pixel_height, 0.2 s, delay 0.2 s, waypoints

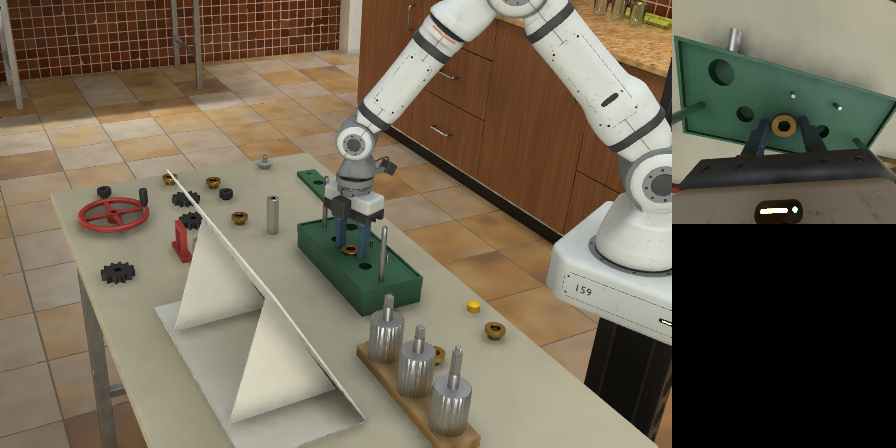R 56 714 1267, 0 100 0, 73 0 -68, 44. Base. Camera 776, 2 47 89, 100 -4 0

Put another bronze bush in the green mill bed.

R356236084500499500508
